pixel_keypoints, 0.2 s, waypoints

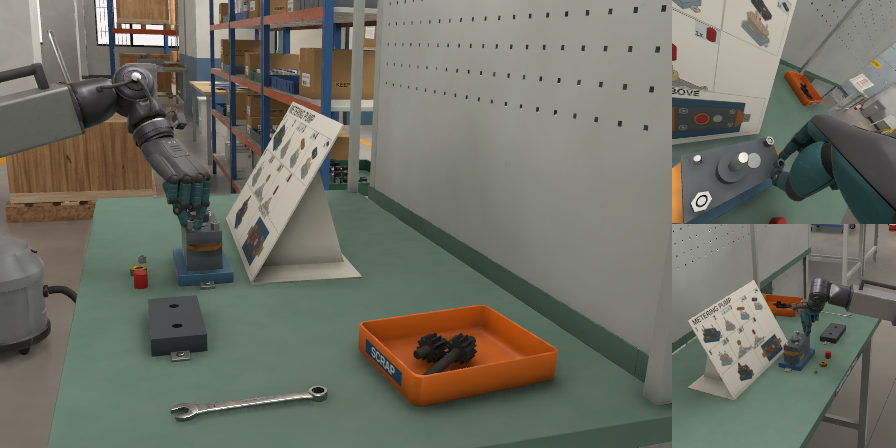R -240 -7 1086, -3 96 26, 82 17 -55, 0, tips 16 36 122, 16 64 122, 7 32 70, -7 29 64, -17 31 56. Base. Camera 388, 3 -96 -26

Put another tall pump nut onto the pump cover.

R352384500349491501359494499t500496500i500503501m500500502r500499502l500500502 B500500500
